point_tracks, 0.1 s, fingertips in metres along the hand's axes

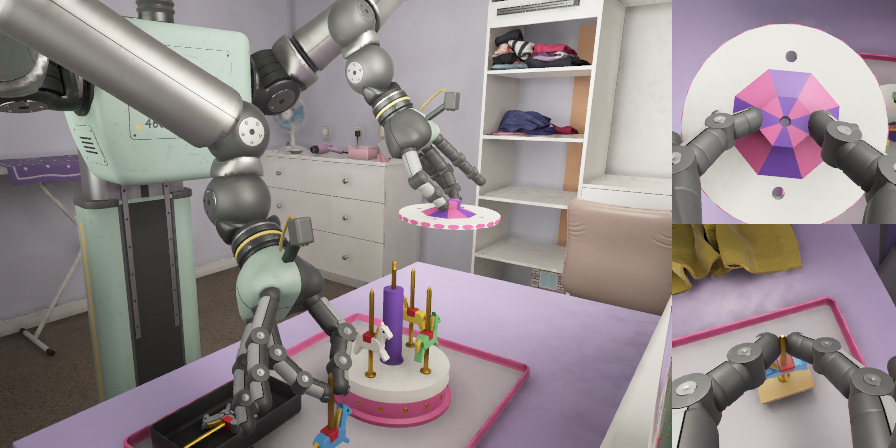R -9 147 455, 45 74 -49, -80 9 -60, 1, tips 0 -11 145, 23 78 145, 0 8 146, -23 78 145. L 168 -40 741, 50 86 -11, -58 23 -78, 26, tips 0 24 145, 23 -89 140, 0 -20 146, -23 -77 145. Camera 373, 0 -97 -23
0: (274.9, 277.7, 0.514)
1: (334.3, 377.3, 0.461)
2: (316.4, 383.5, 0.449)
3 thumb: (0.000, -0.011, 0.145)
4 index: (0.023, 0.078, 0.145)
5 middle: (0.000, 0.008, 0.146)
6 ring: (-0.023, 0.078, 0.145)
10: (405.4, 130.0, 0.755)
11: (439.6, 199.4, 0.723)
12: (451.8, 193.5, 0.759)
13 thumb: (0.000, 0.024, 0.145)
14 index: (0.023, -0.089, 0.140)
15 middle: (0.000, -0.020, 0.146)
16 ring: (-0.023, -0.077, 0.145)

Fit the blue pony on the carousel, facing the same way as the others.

0: (274.8, 280.0, 0.514)
1: (333.8, 380.3, 0.461)
2: (316.1, 386.5, 0.449)
3 thumb: (0.000, -0.009, 0.144)
4 index: (0.023, 0.078, 0.144)
5 middle: (0.000, 0.004, 0.144)
10: (405.6, 130.0, 0.754)
11: (441.8, 198.4, 0.729)
12: (450.2, 194.5, 0.753)
13 thumb: (0.000, 0.013, 0.141)
14 index: (0.023, -0.088, 0.140)
15 middle: (0.000, -0.005, 0.141)
16 ring: (-0.023, -0.077, 0.146)
